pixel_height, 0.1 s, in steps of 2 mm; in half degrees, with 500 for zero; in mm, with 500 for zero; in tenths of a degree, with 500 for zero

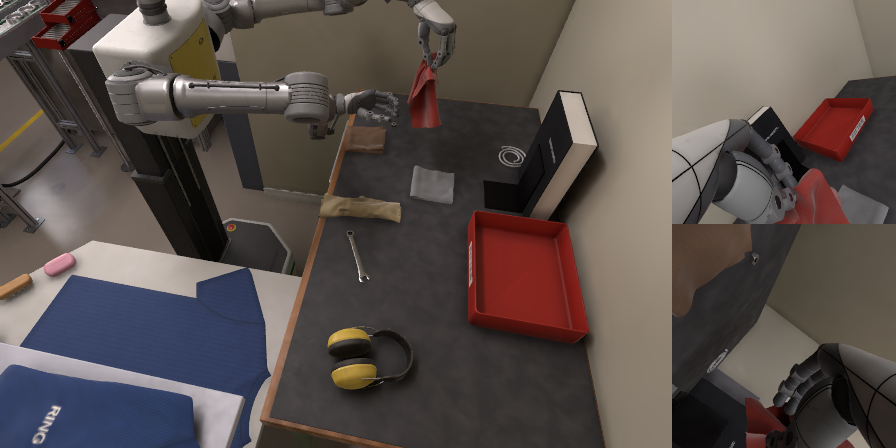R 164 729 1006, 80 0 -60, 60 0 80, 26, tips 15 30 134, 25 72 136, 6 72 135, -11 73 132. L 251 541 975, 5 99 -16, -76 14 64, 0, tips 18 -48 132, 24 -61 135, 6 -59 134, -11 -57 131. Base. Camera 1820, -1 78 62, 100 1 0

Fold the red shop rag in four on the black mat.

R395115547497501497501t500499500i500500500m500500501 L431062640500500500501t501486494i498511496m500503498r500500500 B500500500
